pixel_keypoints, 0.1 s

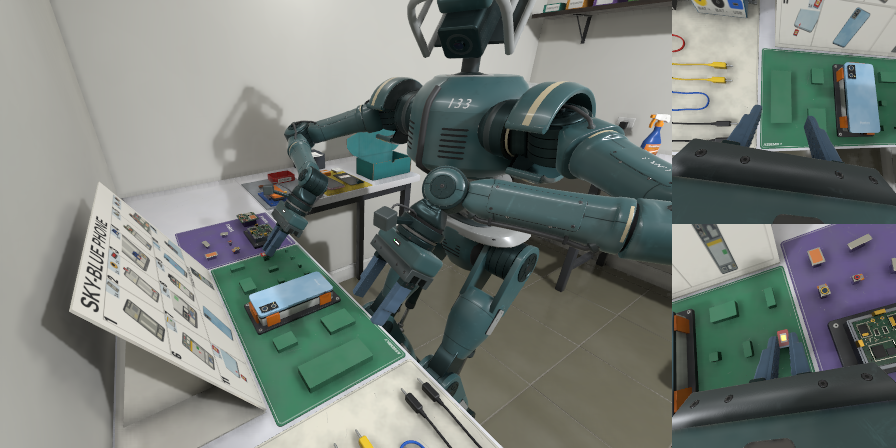R -173 65 832, -55 83 9, -45 -39 80, 15. L 54 124 510, -52 83 20, -33 -42 85, 60. Base. Camera 454, -2 -89 -45

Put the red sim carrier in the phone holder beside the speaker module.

R462471480438534483435527476 B500500500
